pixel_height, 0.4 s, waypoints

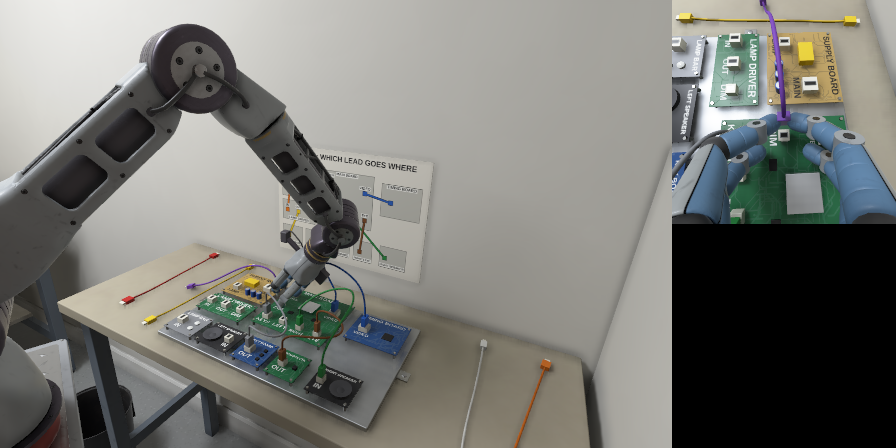R -108 469 779, -49 82 30, 50 -2 87, 6, tips 18 -10 145, 18 11 146, -18 28 147, -18 -28 147. Base. Camera 531, 1 35 94, 100 -3 0

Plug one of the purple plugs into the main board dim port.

R287294057496501494494t500533478i500452461m500500500r500500500 B500500500
